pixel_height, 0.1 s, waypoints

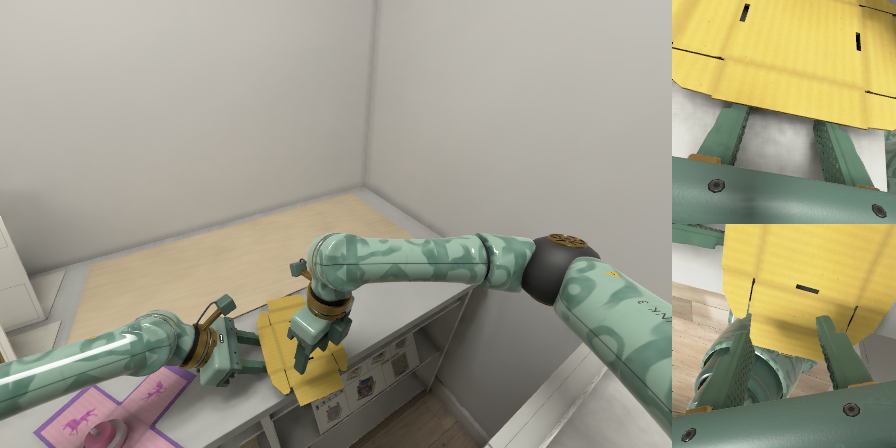R -43 450 250, -23 97 -12, 57 23 79, 50. L -150 513 286, 63 71 31, 43 0 -90, 50. Base. Camera 530, 0 56 83, 100 0 0

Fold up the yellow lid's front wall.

R305339078510455509500 L262352017500500500500 B500500500
